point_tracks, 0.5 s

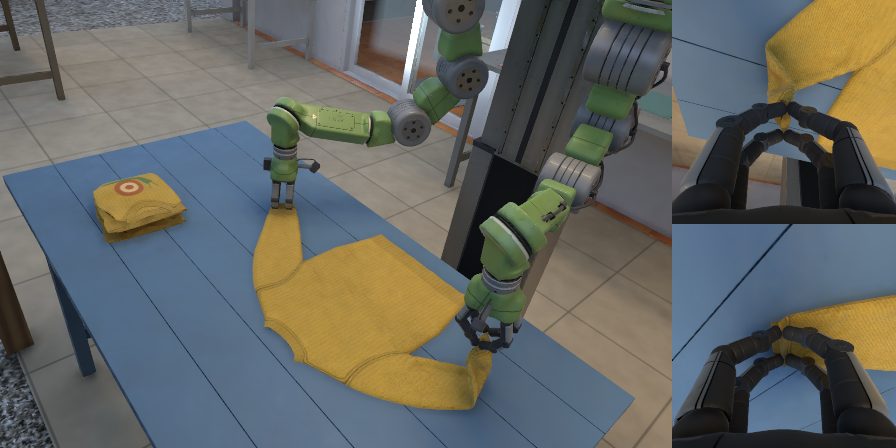R -143 -54 1361, -10 81 58, 0 59 -81, 0, tips 18 -9 144, 18 6 142, -18 8 143, -18 -8 143. L 267 202 908, 4 74 67, -81 -37 45, 0, tips 18 10 144, 18 -5 142, -18 -7 144, -18 7 143. Base. Camera 775, 10 -81 -58
0: (283.5, 164.0, 1.292)
1: (282.1, 200.9, 1.370)
2: (281.4, 205.1, 1.353)
3: (0.018, -0.009, 0.144)
4: (0.018, 0.006, 0.142)
5: (-0.018, 0.008, 0.143)
6: (-0.018, -0.008, 0.143)
10: (495.6, 292.0, 0.827)
11: (478.6, 332.9, 0.912)
12: (489.1, 338.1, 0.903)
13: (0.018, 0.010, 0.144)
14: (0.018, -0.005, 0.142)
15: (-0.018, -0.007, 0.144)
16: (-0.018, 0.007, 0.143)
base: (0.000, 0.000, 0.000)

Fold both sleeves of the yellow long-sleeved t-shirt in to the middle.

0: (283.5, 164.4, 1.292)
1: (282.1, 201.3, 1.370)
2: (281.4, 205.4, 1.354)
3: (0.018, 0.015, 0.130)
4: (0.018, -0.024, 0.122)
5: (-0.018, -0.025, 0.122)
6: (-0.018, 0.025, 0.121)
10: (464.9, 277.9, 0.852)
11: (454.0, 317.2, 0.939)
12: (462.9, 323.4, 0.928)
13: (0.018, -0.014, 0.130)
14: (0.018, 0.026, 0.121)
15: (-0.018, 0.027, 0.121)
16: (-0.018, -0.026, 0.121)
